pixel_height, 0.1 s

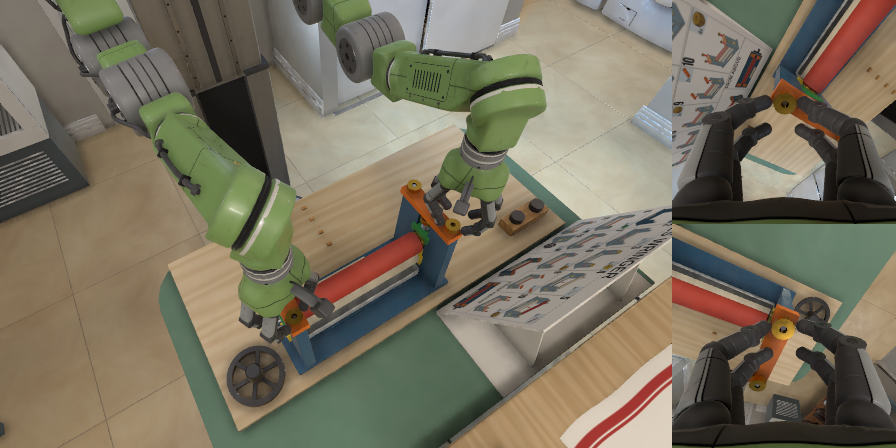R -91 568 223, 0 100 0, -57 0 -82, 28, tips 18 -22 146, 18 22 146, -18 22 146, -18 -22 147. L 188 566 386, 0 100 0, -89 0 45, 27, tips 18 22 146, 18 -21 146, -18 -23 146, -18 22 146. Base. Camera 800, -2 83 55, 100 3 0

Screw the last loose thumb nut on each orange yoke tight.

R284309231500500500493t500504500i500495500m500496500r500504500 L455216232500500500493t500496500i500504500m500504500r500496500 B500500500
